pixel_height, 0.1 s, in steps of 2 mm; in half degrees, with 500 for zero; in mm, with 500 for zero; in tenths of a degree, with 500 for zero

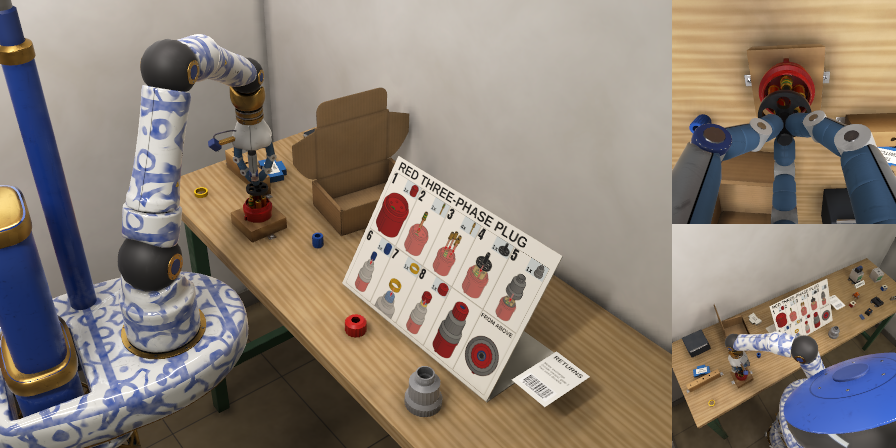R -197 982 1514, 1 100 -1, -6 1 100, 6, tips 0 -10 146, 9 5 146, -10 7 146. Base. Camera 1980, -1 59 80, 100 2 0

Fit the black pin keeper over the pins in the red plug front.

R254180494501500500496t500515491i481490487m521489486 B500500500
